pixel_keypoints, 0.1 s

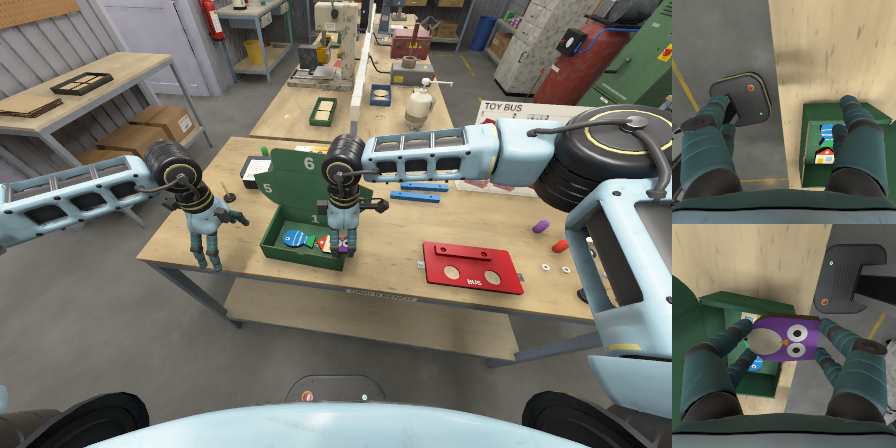R 15 33 543, 0 62 79, 0 79 -62, 66, tips 19 -40 131, 19 42 131, -19 42 131, -19 -40 131. L -268 42 543, 0 62 79, 23 -77 60, 112, tips 19 66 131, 19 -66 131, -19 -66 131, -19 66 131. Base. Head 0 52. Camera 1444, 0 -62 -79

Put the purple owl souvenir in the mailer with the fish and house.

R506468500505501492506538509t500514499i502479498m502478498r502520497 L366475500403494500374560500t500500500i500500500m500500500r500500500 B513552469 E500500
